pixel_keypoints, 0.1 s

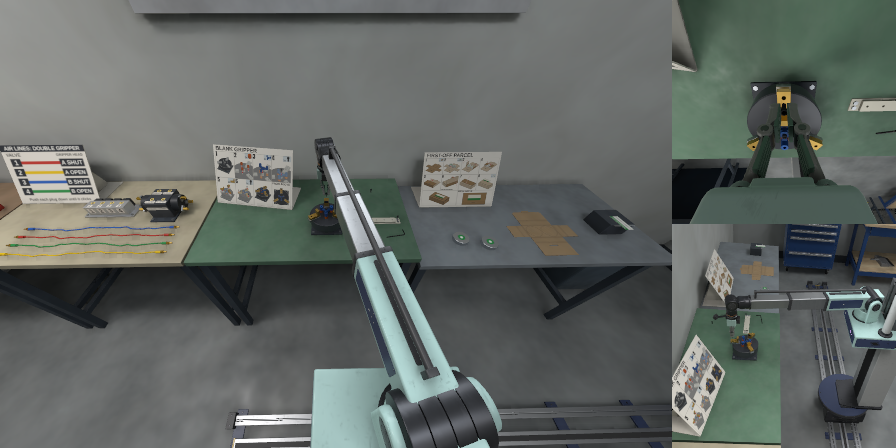R -47 -157 1077, 0 69 73, 100 -3 2, 8. Base. Head -1 47. Camera 821, 0 -68 -73

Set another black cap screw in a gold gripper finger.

R488420505488452505491452505 B500500500 E501500
